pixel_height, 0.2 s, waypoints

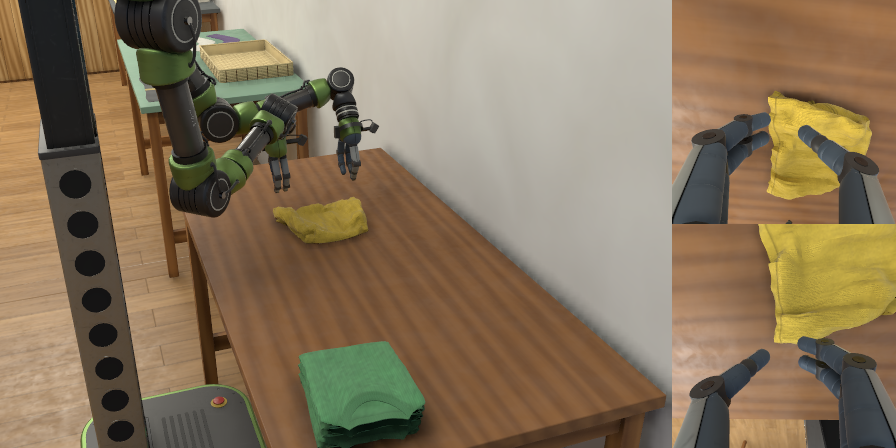R -172 770 1872, 3 100 8, 32 7 -95, 30, tips 0 -24 146, 12 23 147, -12 23 146. L 20 769 1939, 0 100 -1, 31 -1 -95, 30, tips 0 24 145, 12 -23 147, -12 -23 146. Base. Camera 876, -1 43 90, 100 3 0

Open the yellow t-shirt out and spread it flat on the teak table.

R279183103498500499494t500505500i500495500m500495500 L349172105500501500494t500495500i500505500m500505500 B500499500
